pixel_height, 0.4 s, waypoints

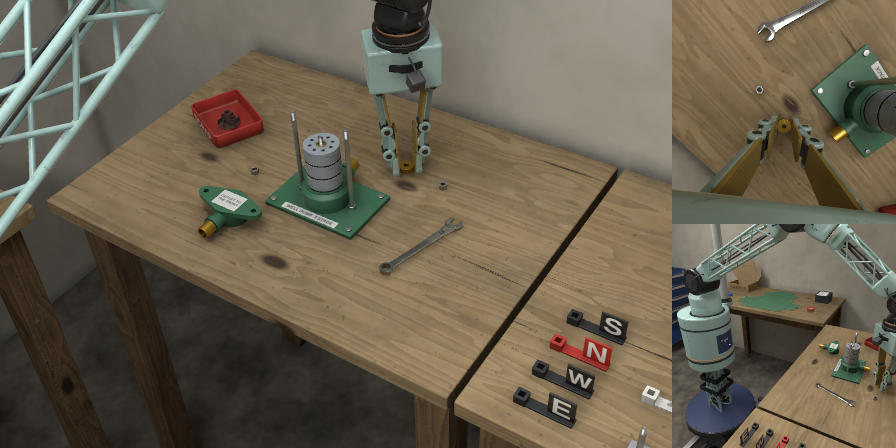R 46 971 1257, 1 100 0, -99 0 -11, 25. Camera 997, -5 66 75, 100 8 0

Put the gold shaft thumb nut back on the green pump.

R401128092500455501489
